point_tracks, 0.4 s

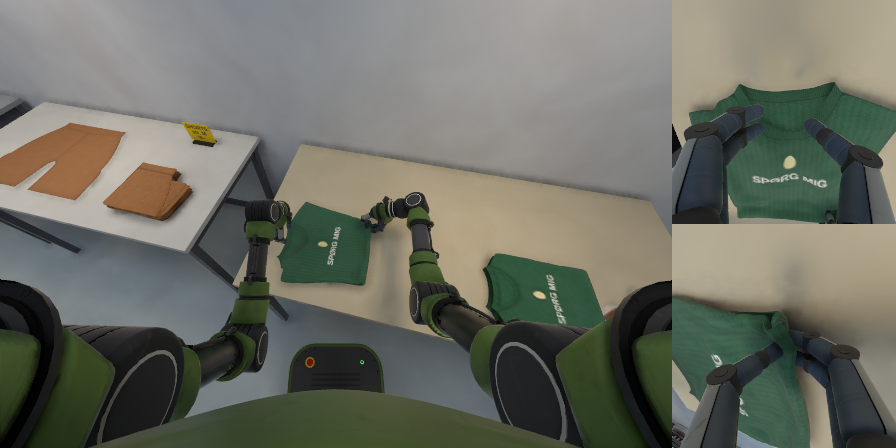R 136 11 976, -33 44 84, 92 36 17, 0, tips 0 -8 142, 12 9 145, -12 9 145. L -193 31 898, -1 54 84, 27 -81 52, 44, tips 0 31 146, 12 -30 147, -12 -30 147. Base. Head 0 57. Camera 1661, 0 -54 -84
0: (382.1, 212.0, 0.875)
1: (365.5, 224.9, 0.974)
2: (369.8, 226.6, 0.978)
3: (0.000, -0.008, 0.142)
4: (0.012, 0.009, 0.145)
5: (-0.012, 0.009, 0.145)
10: (278.3, 212.9, 0.797)
11: (287.6, 224.2, 0.915)
12: (281.2, 238.2, 0.881)
13: (0.000, 0.031, 0.146)
14: (0.012, -0.030, 0.147)
15: (-0.012, -0.030, 0.147)
base: (0.000, 0.000, 0.000)
head: (0.001, 1.002)

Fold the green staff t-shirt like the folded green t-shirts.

0: (382.1, 212.0, 0.875)
1: (365.6, 224.9, 0.974)
2: (369.9, 226.6, 0.978)
3: (0.000, 0.014, 0.129)
4: (0.012, -0.009, 0.136)
5: (-0.012, -0.009, 0.136)
10: (274.6, 211.8, 0.799)
11: (284.2, 222.9, 0.918)
12: (278.6, 237.1, 0.884)
13: (0.000, 0.032, 0.146)
14: (0.012, -0.031, 0.147)
15: (-0.012, -0.031, 0.147)
head: (-0.001, 1.003)
